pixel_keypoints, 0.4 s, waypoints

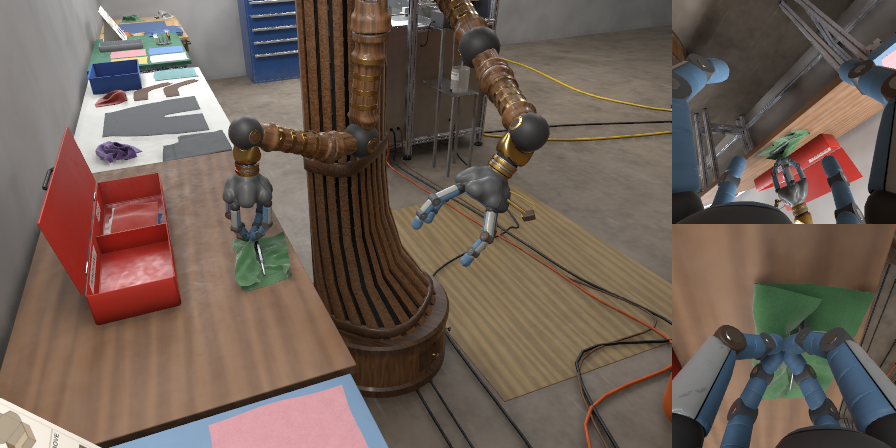R -229 30 1324, -5 88 48, 90 24 -35, 4, tips 0 -13 175, 12 0 174, 1 10 174, -10 -3 174. L 253 29 1132, -54 79 29, 29 50 -82, 160, tips 0 89 179, 90 0 179, 0 -90 179, -90 0 179. Base. Camera 1599, -3 -86 -51

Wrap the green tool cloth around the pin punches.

R417452503415511501419515503t500508495i486500492m499486491r513503491 L642454500628549502593490498t500500500i501500499m500501500r500500499
